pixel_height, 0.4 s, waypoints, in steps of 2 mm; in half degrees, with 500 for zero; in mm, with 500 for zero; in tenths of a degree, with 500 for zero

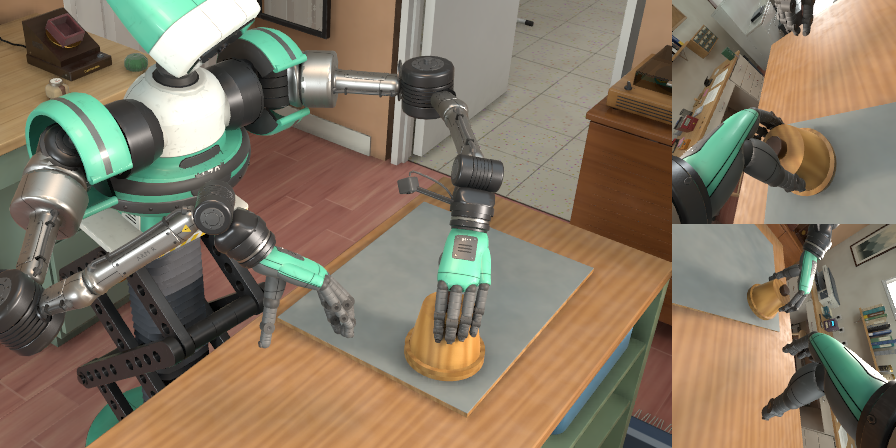R -20 838 995, 11 94 -33, 96 -1 29, 93, tips 15 -8 124, 21 98 127, 4 102 125, -12 102 122, -27 100 104. L 195 906 1122, -1 100 0, 20 0 98, 83, tips 16 4 125, 22 -94 126, 4 -95 125, -12 -89 122, -28 -91 108. Base. Camera 1877, 2 55 83, 100 -3 0

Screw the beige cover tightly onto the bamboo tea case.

R304331520500500500501t500500500i500504499m500500500r500500500l500501500 L449316483498557499486t498463500i499522500m500512499r500505500 B500500500
